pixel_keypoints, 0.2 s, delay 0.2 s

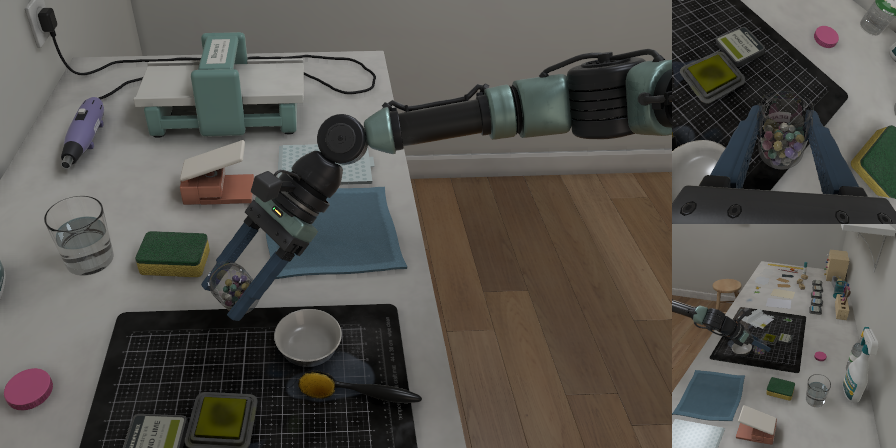R -139 90 809, -61 79 12, -66 -58 48, 47. Camera 676, -1 -76 -65

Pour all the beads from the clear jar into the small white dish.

R474463505455606525418570512
